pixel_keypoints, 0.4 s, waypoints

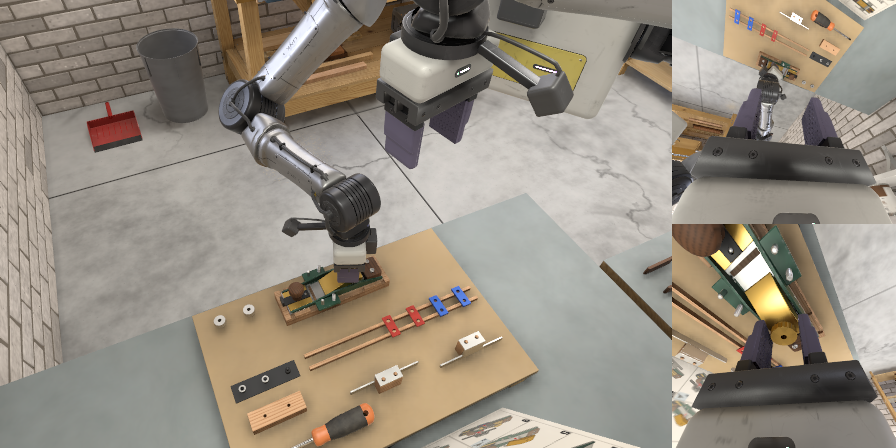R 21 79 877, 0 65 76, -2 -76 65, 35. L 89 -88 476, 0 65 76, -79 47 -40, 52. Base. Camera 808, 0 -65 -76

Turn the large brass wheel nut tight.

R512499499520576504502548495 L608194500 B500500500
